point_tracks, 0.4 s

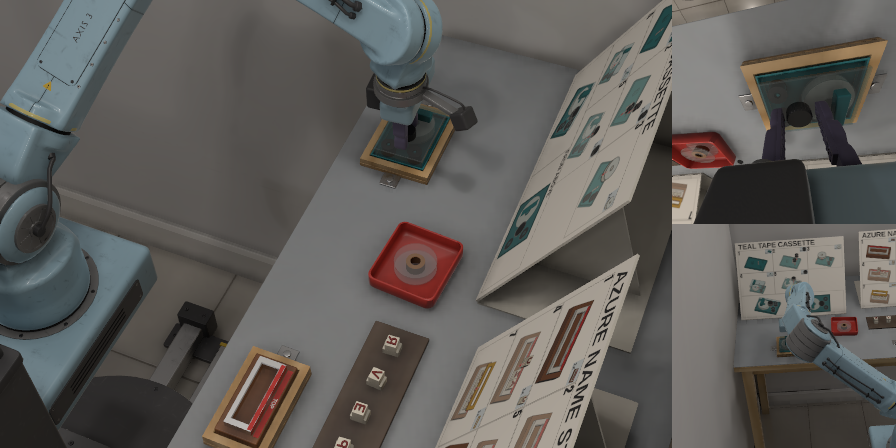R 89 -116 1494, 6 61 79, 35 -75 56, 32. Camera 1146, -6 -62 -78
0: (400.0, 71.6, 1.400)
1: (395.1, 150.2, 1.480)
2: (407.6, 122.9, 1.509)

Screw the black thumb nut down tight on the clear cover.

0: (410.5, 70.8, 1.398)
1: (422.5, 147.2, 1.479)
2: (400.3, 123.8, 1.507)
